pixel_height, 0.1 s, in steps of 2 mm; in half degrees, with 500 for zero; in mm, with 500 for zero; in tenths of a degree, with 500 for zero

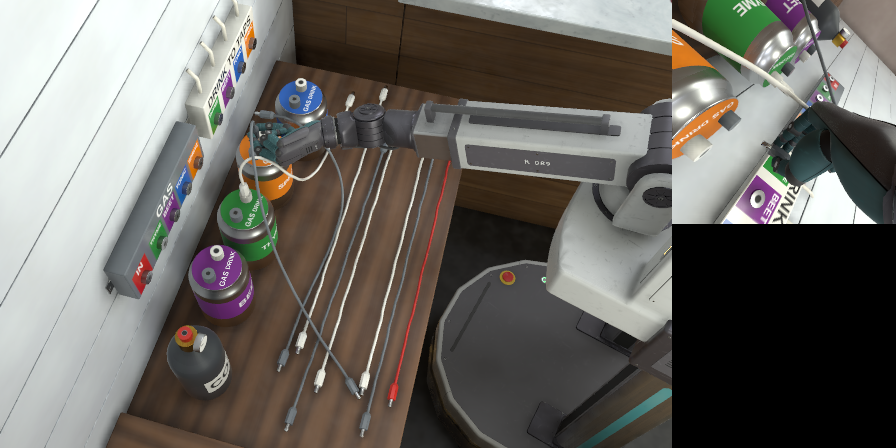R -156 1127 845, -86 4 50, -50 13 -86, 11, tips 14 33 122, 23 60 122, 6 59 124, -8 29 64, -17 31 56. Base. Camera 2155, 0 87 49, 100 0 0

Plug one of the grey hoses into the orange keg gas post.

R256134512499500500489t504523491i499490497m499487494r500500499l500500501 B500500500
